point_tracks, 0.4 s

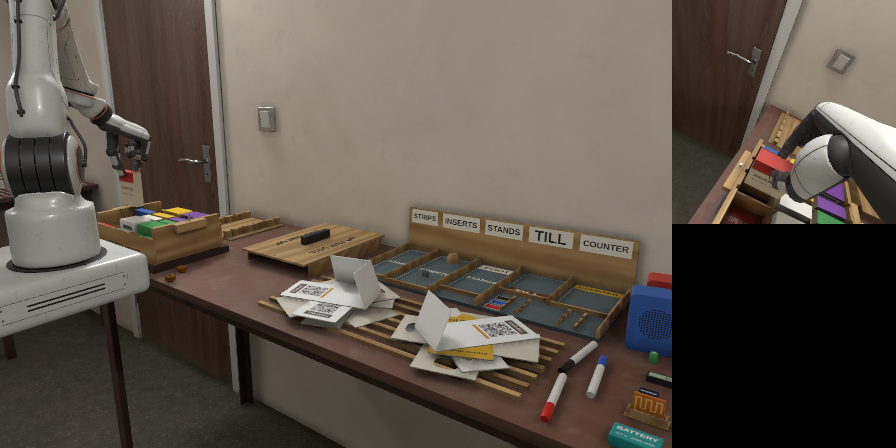R -628 -164 1584, -8 90 44, 64 -29 71, 9, tips 22 45 176, 22 87 178, 10 64 89, -14 61 79, -31 59 73. Base. Camera 470, -2 -97 -25
0: (125.0, 130.7, 1.531)
1: (124.2, 170.1, 1.573)
2: (133.1, 168.1, 1.594)
3: (0.022, 0.045, 0.176)
4: (0.022, 0.087, 0.178)
5: (0.010, 0.064, 0.089)
6: (-0.014, 0.061, 0.079)
7: (-0.031, 0.059, 0.073)
base: (0.000, 0.000, 0.000)

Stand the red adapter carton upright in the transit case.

0: (125.2, 132.7, 1.533)
1: (125.8, 171.7, 1.579)
2: (131.9, 170.3, 1.593)
3: (0.023, 0.055, 0.174)
4: (0.024, 0.077, 0.176)
6: (-0.015, 0.062, 0.079)
7: (-0.030, 0.059, 0.073)
